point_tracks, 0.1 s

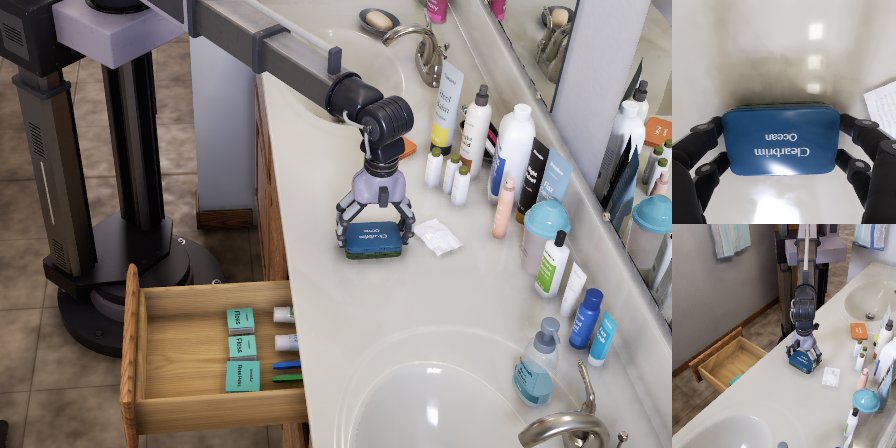R 69 16 1651, -5 76 65, 99 -5 14, 97, tips 18 -59 148, 18 54 147, -18 55 147, -18 -59 147. Camera 1921, 5 -76 -65
0: (378.2, 180.2, 1.573)
1: (340.9, 233.5, 1.643)
2: (404.0, 230.4, 1.660)
3: (0.018, -0.059, 0.148)
4: (0.018, 0.054, 0.147)
5: (-0.018, 0.055, 0.147)
6: (-0.018, -0.059, 0.147)

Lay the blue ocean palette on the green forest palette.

0: (378.3, 180.1, 1.574)
1: (340.6, 233.5, 1.643)
2: (404.4, 230.3, 1.660)
3: (0.018, -0.061, 0.148)
4: (0.018, 0.055, 0.147)
5: (-0.018, 0.056, 0.147)
6: (-0.018, -0.060, 0.147)
